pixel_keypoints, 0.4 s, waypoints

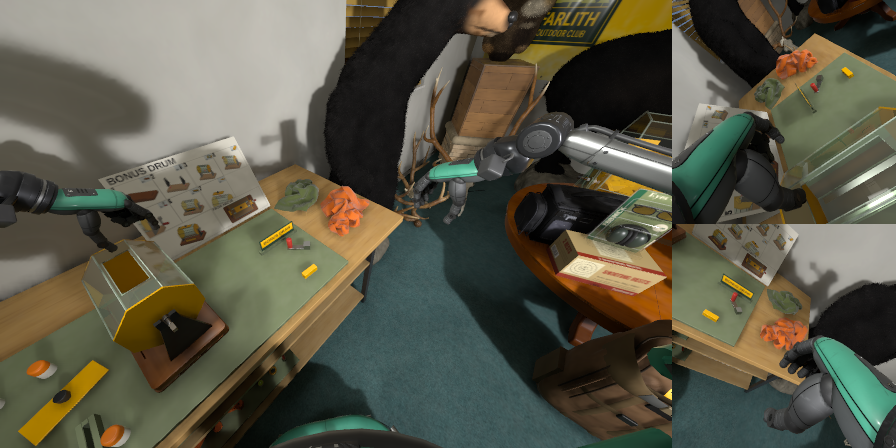R 218 -32 504, -1 74 67, -64 -52 57, 57, tips 15 10 125, 21 83 125, 4 83 125, -13 83 121, -27 86 109. L -446 24 493, 1 71 70, -65 54 -53, 46, tips 15 -5 124, 15 -88 126, 6 -44 74, -10 -41 66, -21 -39 60. Base. Head -9 40. Camera 604, 1 -74 -68

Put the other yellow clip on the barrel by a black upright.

R614404500610490504582466497t500501500m500499500r500500500l500500500 L371490622371540633394520618t500500500i500500500m500500500r500500500l500500500 B500500500 E501500
